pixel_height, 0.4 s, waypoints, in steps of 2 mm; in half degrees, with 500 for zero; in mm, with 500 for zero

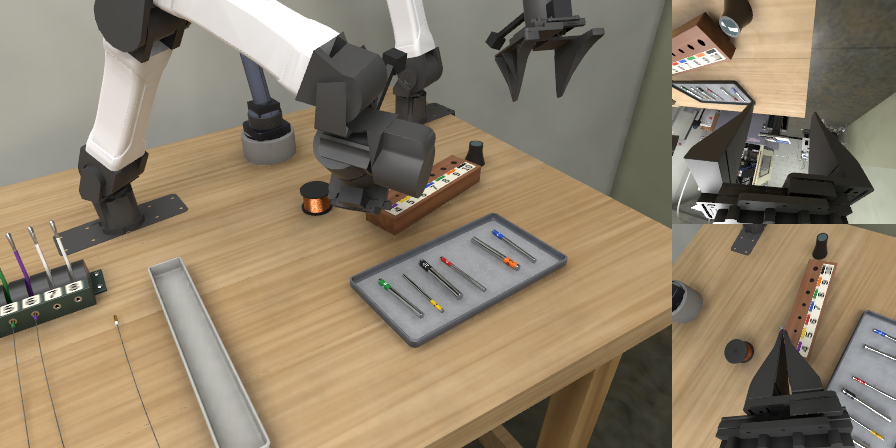R 48 345 658, 25 68 69, 93 2 -35, 3. L 309 331 822, 7 83 -56, 98 4 18, 75. Camera 1309, -3 57 82, 100 5 0

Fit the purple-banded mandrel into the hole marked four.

R383161476500500499497 L536091489
